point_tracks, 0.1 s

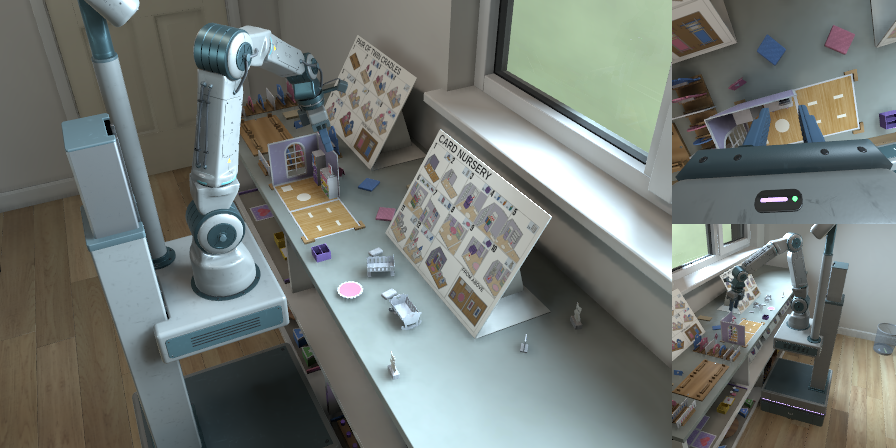R -25 -217 1748, 28 75 59, 20 56 -80, 38. Base. Camera 1710, -5 -82 -57
0: (312.2, 103.4, 1.677)
1: (323.8, 137.1, 1.771)
2: (327.8, 147.0, 1.725)
base: (0.000, 0.000, 0.000)

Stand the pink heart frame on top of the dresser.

0: (312.4, 114.6, 1.690)
1: (322.9, 146.8, 1.787)
2: (330.5, 155.9, 1.742)
